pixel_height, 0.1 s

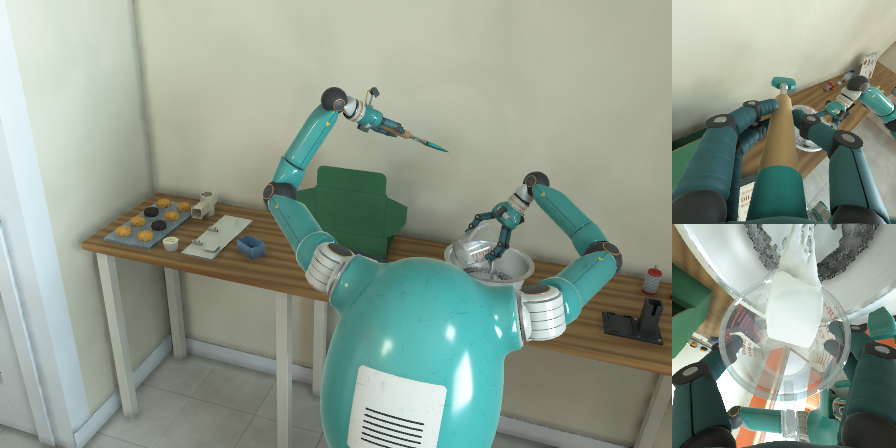R 459 828 1549, -55 83 1, 44 31 -84, 94, tips 0 -56 146, 12 57 147, -12 54 147. L 195 524 1656, 79 46 41, 54 -22 -81, 11, tips 0 15 145, 12 -14 146, -12 -13 146. Base. Camera 1027, 2 45 89, 100 -3 0

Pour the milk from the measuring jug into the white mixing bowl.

R481241200496504510485t500535496i500471499m500471498 L396129503500500500490t500470482i500530482m500521490 B500500500
